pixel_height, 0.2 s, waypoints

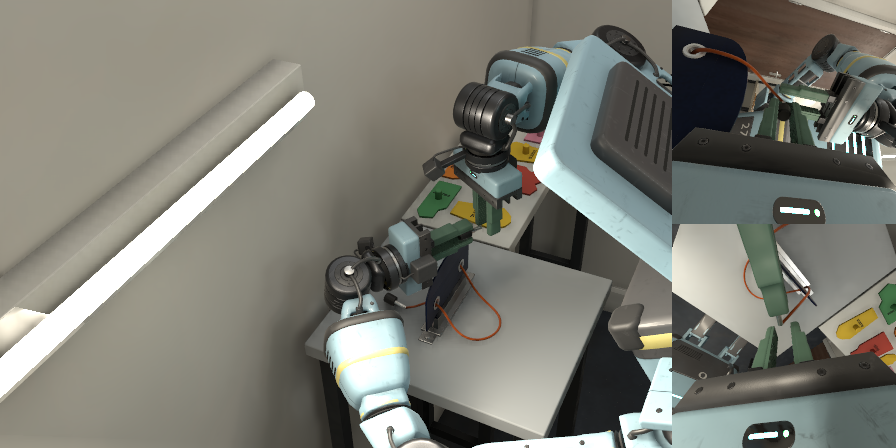R 171 800 976, 5 100 3, -47 0 88, 20. L 130 804 957, 88 -3 46, -2 -100 -2, 17. Base. Camera 969, -5 63 78, 100 9 0

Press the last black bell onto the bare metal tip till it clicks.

R481222173500500500500 L465232164501500499483 B500500500
